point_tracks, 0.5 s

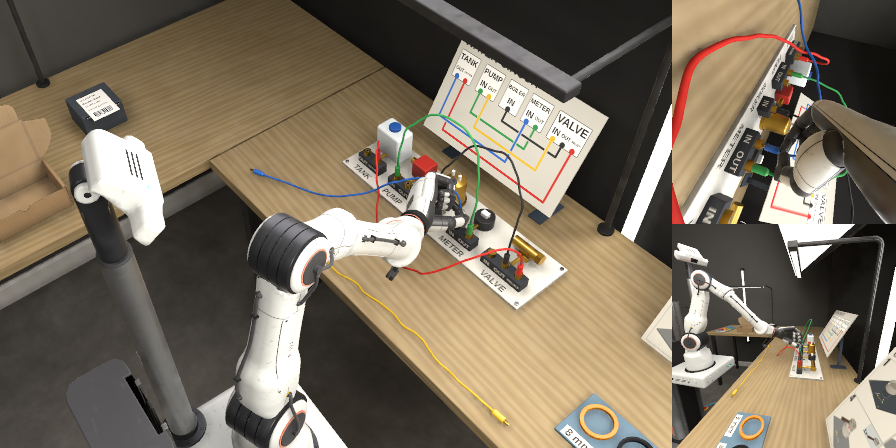R 292 -34 1722, 87 3 49, -32 -71 63, 0, tips 24 57 155, 26 76 158, 9 62 92, -14 58 82, -31 58 75. Base. Camera 1373, -3 -66 -75
0: (419.1, 205.8, 1.664)
1: (463.7, 211.2, 1.716)
2: (460.0, 205.1, 1.728)
3: (0.024, 0.057, 0.155)
4: (0.026, 0.076, 0.158)
5: (0.009, 0.062, 0.092)
6: (-0.014, 0.058, 0.082)
7: (-0.031, 0.058, 0.075)
base: (0.000, 0.000, 0.000)

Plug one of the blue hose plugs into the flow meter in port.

0: (417.5, 211.0, 1.674)
1: (461.8, 216.3, 1.726)
2: (458.1, 210.2, 1.739)
3: (0.026, 0.070, 0.148)
4: (0.029, 0.064, 0.151)
5: (0.009, 0.064, 0.089)
6: (-0.014, 0.060, 0.079)
7: (-0.030, 0.059, 0.073)
